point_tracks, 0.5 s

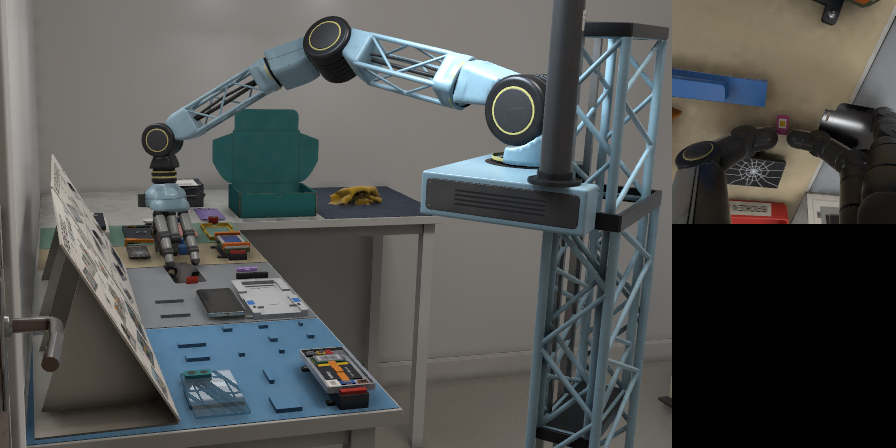R -407 75 2114, 1 99 12, 49 10 -86, 9, tips 0 -19 158, 30 110 168, 0 13 160, -30 109 169. Base. Camera 1336, 3 -98 -21
0: (164.2, 204.7, 2.099)
1: (164.1, 253.5, 2.126)
2: (168.0, 255.0, 2.101)
3: (0.000, -0.019, 0.158)
4: (0.030, 0.110, 0.168)
5: (0.000, 0.013, 0.160)
6: (-0.030, 0.109, 0.169)
base: (0.000, 0.000, 0.000)

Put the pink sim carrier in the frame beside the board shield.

0: (164.1, 194.6, 2.094)
1: (164.6, 243.8, 2.117)
2: (167.3, 244.8, 2.100)
3: (0.000, -0.011, 0.154)
4: (0.030, 0.106, 0.171)
5: (0.000, 0.001, 0.153)
6: (-0.030, 0.096, 0.176)
